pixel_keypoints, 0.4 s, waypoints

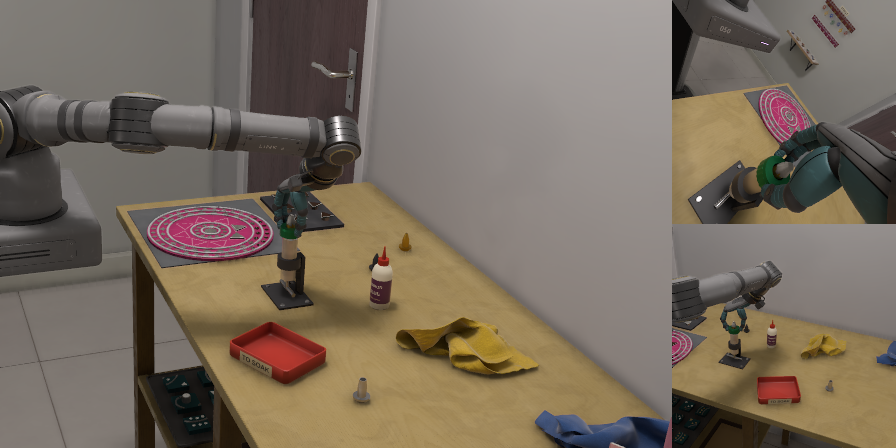R -77 4 1699, -6 92 39, -58 -35 73, 30, tips 13 19 104, 21 62 106, 6 62 106. Base. Camera 1618, 7 -92 -39

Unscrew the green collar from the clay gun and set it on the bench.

R458406500460508503449497497t501500500i500500501m500499500 B500500500
